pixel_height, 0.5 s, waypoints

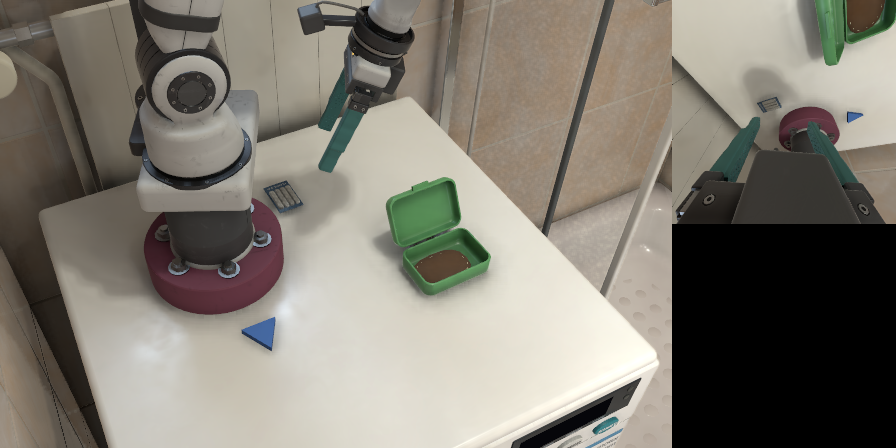R -14 578 714, -38 92 -2, 2 -1 -100, 70. Camera 710, -1 71 70, 100 1 0

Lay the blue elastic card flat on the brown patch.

R280158073497448515500
